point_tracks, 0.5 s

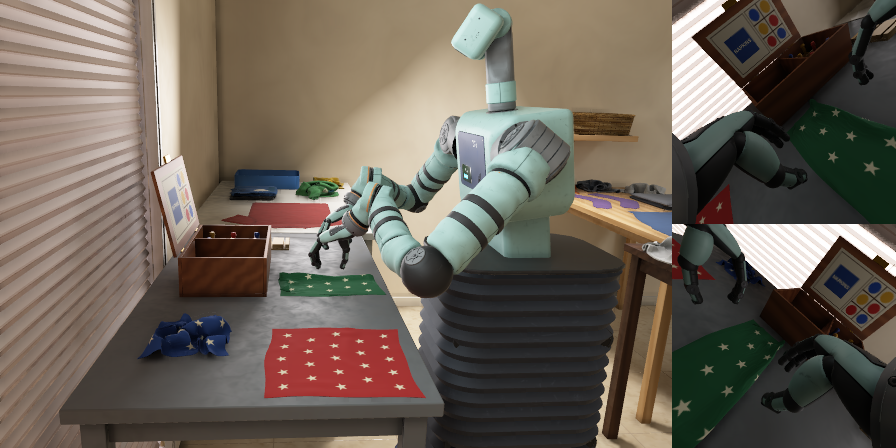R 1 58 1422, -1 100 3, -97 0 -26, 43, tips 12 12 104, 18 67 105, 3 67 105. L -13 95 1268, -5 90 43, 99 9 -7, 43, tips 13 -11 105, 18 -67 106, 3 -67 105. Base. Camera 478, 3 -97 -24
0: (335.9, 199.6, 1.419)
1: (346.8, 244.4, 1.430)
2: (324.1, 244.6, 1.414)
3: (0.012, 0.012, 0.104)
4: (0.018, 0.067, 0.105)
5: (0.003, 0.067, 0.105)
10: (331.6, 217.1, 1.216)
11: (342.6, 263.8, 1.265)
12: (316.3, 261.4, 1.270)
13: (0.013, -0.011, 0.105)
14: (0.018, -0.067, 0.106)
15: (0.003, -0.067, 0.105)
base: (0.000, 0.000, 0.000)

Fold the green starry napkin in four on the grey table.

0: (329.5, 216.1, 1.397)
1: (340.6, 261.4, 1.409)
2: (317.4, 261.8, 1.393)
4: (0.018, 0.068, 0.105)
10: (333.6, 232.1, 1.247)
11: (344.3, 277.1, 1.297)
12: (318.4, 274.8, 1.301)
